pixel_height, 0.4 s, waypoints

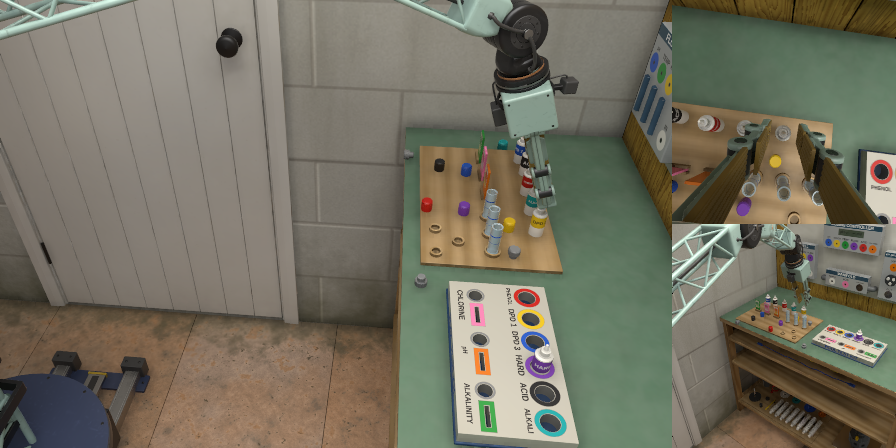R 396 700 944, 34 94 -3, -10 0 -99, 40. Camera 821, 0 64 77, 100 0 0

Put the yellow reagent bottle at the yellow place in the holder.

R537209071500500499500
